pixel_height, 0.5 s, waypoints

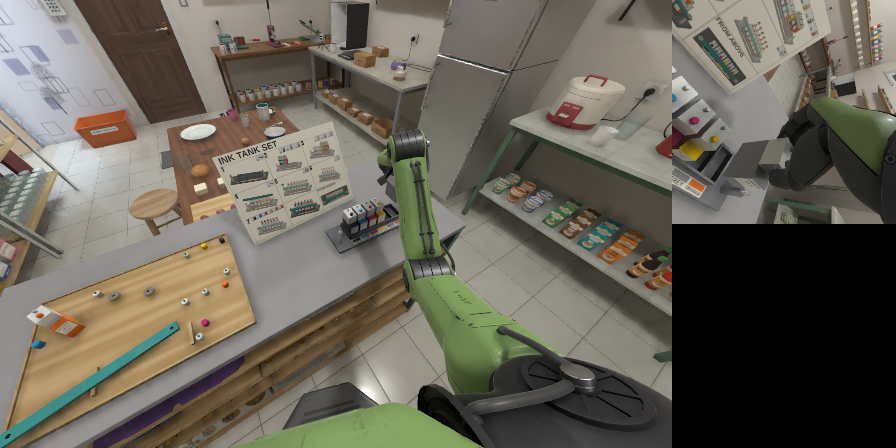R 187 431 581, 47 85 23, -45 1 89, 36, tips 15 22 124, 24 72 125, 6 73 125, -10 43 56. Base. Camera 622, 0 75 66, 100 0 0

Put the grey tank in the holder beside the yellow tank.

R386192124501496502485t502523494i498488497m500490498r500500500 B500500500
